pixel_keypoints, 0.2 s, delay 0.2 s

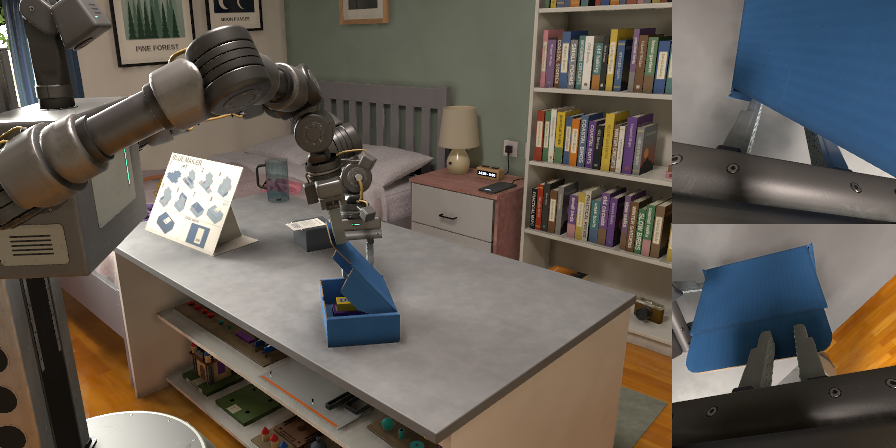R 6 21 1182, 21 92 32, 11 30 -95, 22. L 48 106 1359, 6 99 8, -99 7 -9, 45. Base. Camera 1209, -3 -95 -31

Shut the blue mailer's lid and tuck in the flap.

R484439502496521502498532502 L517496502506578503535574503 B500500500
